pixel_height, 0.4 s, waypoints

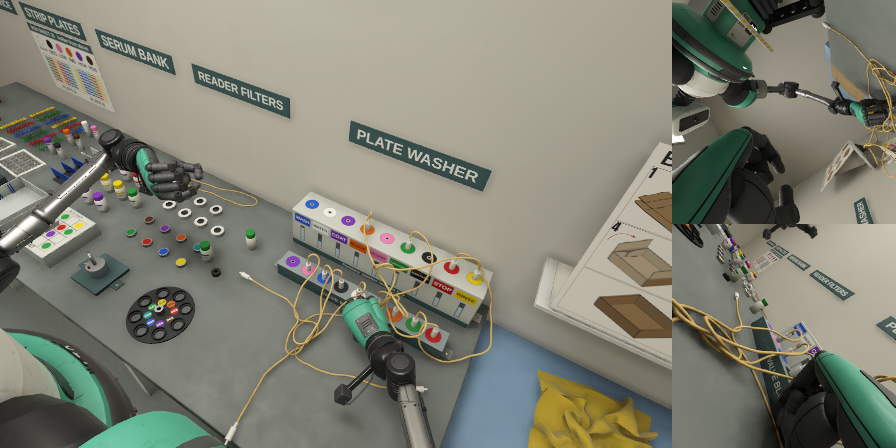R 85 729 445, 2 81 59, -54 -48 69, 0, tips 21 44 80, 17 46 124, 6 44 74, -10 40 66, -22 38 59. L -230 476 584, 99 -10 4, -4 0 100, 6, tips 17 -32 106, 18 -62 108, 6 -44 74, -10 -40 66, -21 -39 59. Base. Camera 754, 5 70 71, 100 -7 0

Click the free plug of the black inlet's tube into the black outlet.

R347312022500500500500t500500500i500501501m500500501r500500500l500500500 L202179277500500500499t500500500i500500500m499500500r500500500l500500500 B500500500
